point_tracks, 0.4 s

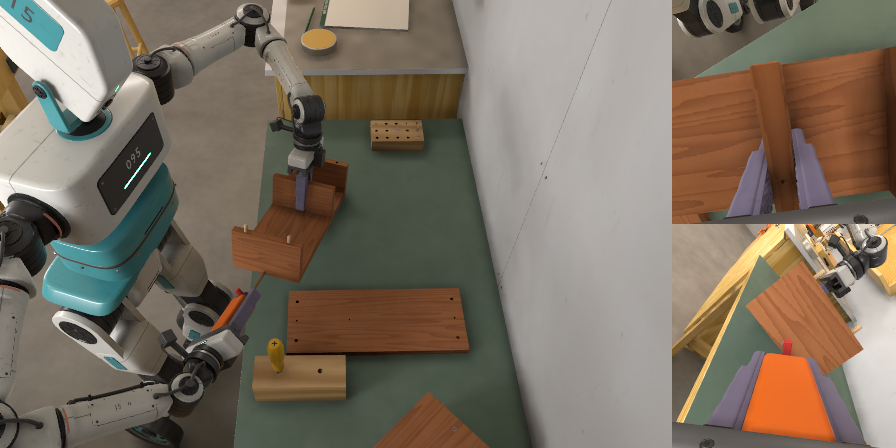R -190 160 1204, 30 -54 79, 74 -39 -55, 42. L -86 -55 1461, -9 80 59, 29 -55 79, 18. Base. Camera 1180, -1 -62 -78
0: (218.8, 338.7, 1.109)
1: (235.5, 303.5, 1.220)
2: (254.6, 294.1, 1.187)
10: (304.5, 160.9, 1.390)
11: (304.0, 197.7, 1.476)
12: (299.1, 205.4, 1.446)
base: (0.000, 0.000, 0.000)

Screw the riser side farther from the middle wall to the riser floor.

0: (218.5, 337.6, 1.109)
1: (236.5, 301.5, 1.218)
2: (252.7, 293.8, 1.189)
10: (302.2, 161.6, 1.382)
11: (299.7, 203.3, 1.450)
12: (296.9, 206.7, 1.433)
